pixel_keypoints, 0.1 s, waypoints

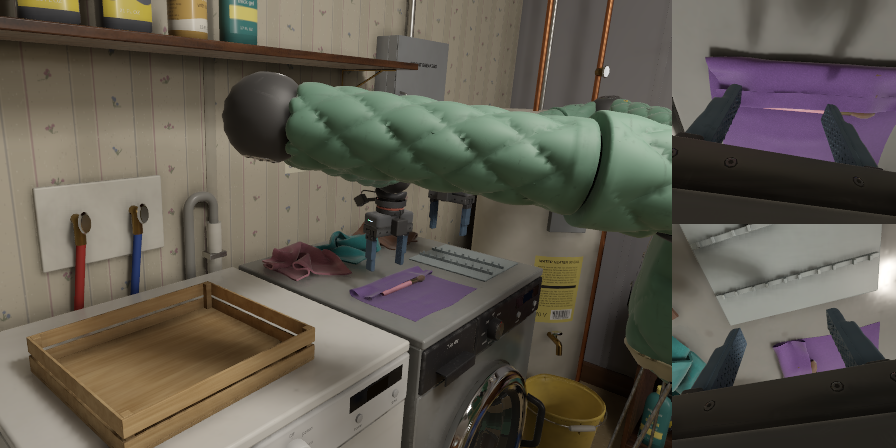R 296 9 1326, -5 97 25, 72 21 -66, 80. L 115 89 1166, -6 96 27, 80 -12 59, 80. Base. Camera 449, 4 -97 -26

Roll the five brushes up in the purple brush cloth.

R616436503 L552482509563550510534563506 B500500500
